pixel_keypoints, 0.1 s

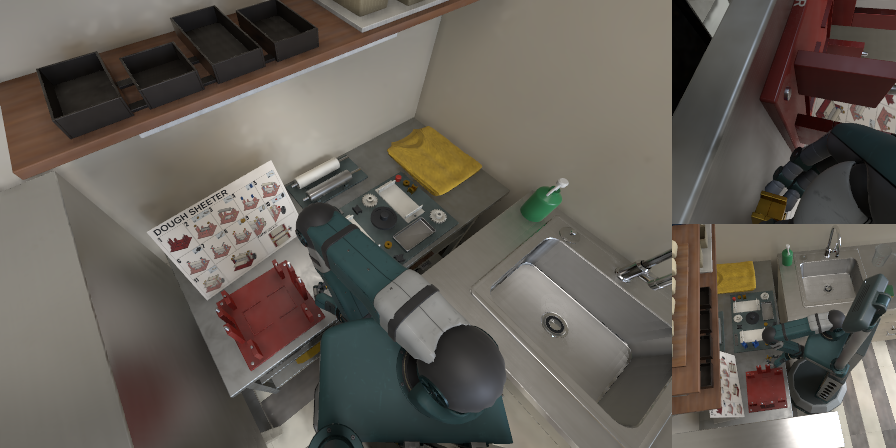R -23 214 988, 6 -37 93, -99 -10 3, 18, tips 15 29 125, 24 62 126, 6 62 125. Base. Camera 971, 0 -53 -85

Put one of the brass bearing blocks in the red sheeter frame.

R489626497496592498489592497t502511497i499493498m500497499 B500500500
